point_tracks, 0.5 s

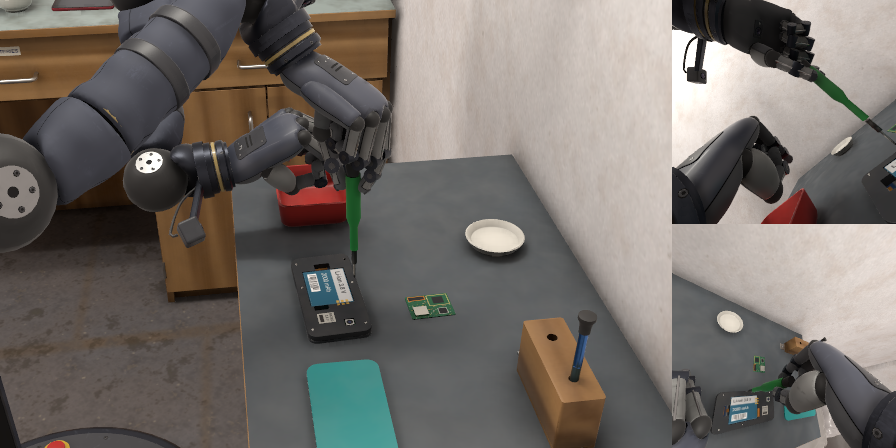R 18 -46 907, 0 90 44, 94 14 -30, 3, tips 15 34 124, 16 59 125, 6 45 63, -10 43 56, -22 42 50. L 11 -63 1042, 84 26 48, -51 71 50, 0, tips 21 -44 80, 18 -48 125, 6 -43 74, -10 -40 67, -22 -39 60. Base. Camera 1489, -1 -83 -56
0: (352.9, 64.7, 0.854)
1: (341.7, 177.1, 0.910)
2: (362.6, 179.9, 0.903)
3: (0.015, 0.034, 0.124)
4: (0.016, 0.059, 0.125)
5: (0.006, 0.045, 0.063)
6: (-0.010, 0.043, 0.056)
7: (-0.022, 0.042, 0.050)
10: (255.5, 138.6, 0.985)
11: (340.3, 176.2, 1.047)
12: (348.9, 163.8, 1.037)
13: (0.021, -0.044, 0.080)
14: (0.018, -0.048, 0.125)
15: (0.006, -0.043, 0.074)
16: (-0.010, -0.040, 0.067)
17: (-0.022, -0.039, 0.060)
base: (0.000, 0.000, 0.000)

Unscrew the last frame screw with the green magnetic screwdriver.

0: (356.1, 66.2, 0.856)
1: (343.3, 178.4, 0.911)
2: (360.8, 182.0, 0.903)
3: (0.017, 0.052, 0.118)
4: (0.019, 0.041, 0.118)
6: (-0.011, 0.042, 0.056)
10: (255.2, 139.0, 0.984)
11: (340.1, 176.5, 1.046)
12: (348.7, 164.1, 1.037)
14: (0.017, -0.048, 0.124)
15: (0.006, -0.043, 0.075)
